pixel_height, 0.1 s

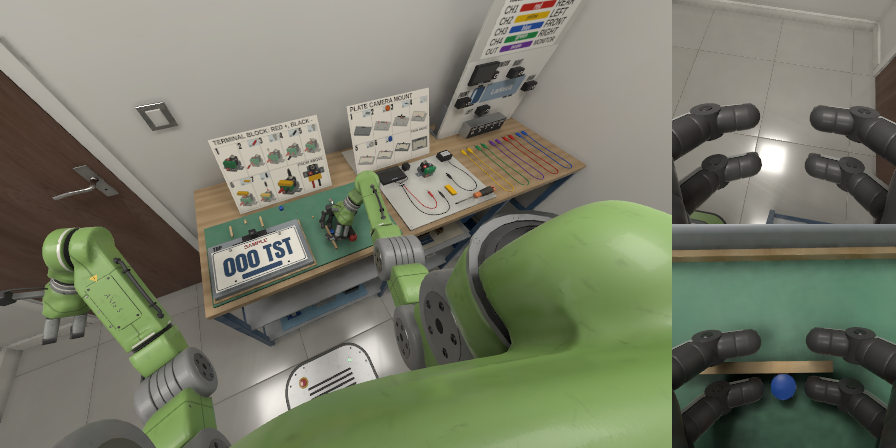R -33 737 465, -54 81 -23, -40 -1 92, 27, tips 18 -21 130, 18 22 131, -18 21 130, -18 -22 130. L -616 543 103, -60 71 -37, -52 0 85, 30, tips 18 23 130, 18 -23 131, -18 -23 130, -18 23 130. Base. Camera 760, 0 82 57, 100 0 0

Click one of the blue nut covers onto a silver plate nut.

R326232021500500500499t500500500i500500500m500500501r500500501 L062322216500500500501t500500500i500500499m500500500r500500500 B500500500
